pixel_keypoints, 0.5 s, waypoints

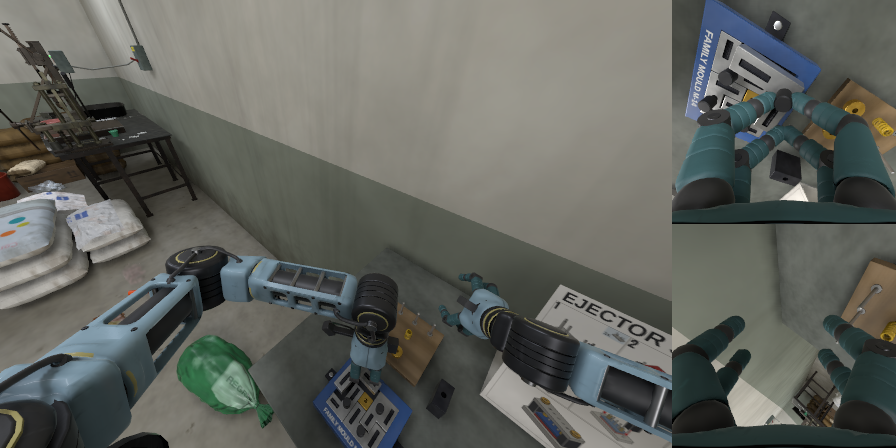R 287 170 515, 9 1 100, -52 85 4, 70, tips 19 -43 131, 19 43 131, -19 43 131, -19 -43 131. L 65 300 476, 1 81 58, 26 -57 78, 8, tips 19 12 129, 19 -13 130, -19 -4 130, -19 5 130. Base. Camera 624, 0 -78 -62

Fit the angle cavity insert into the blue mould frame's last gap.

R654641499634582499611635500t500500500i500500500m500500500r500500500 L532666507529702498528717512t500472483i499543465m500539463r500460464 B500500500
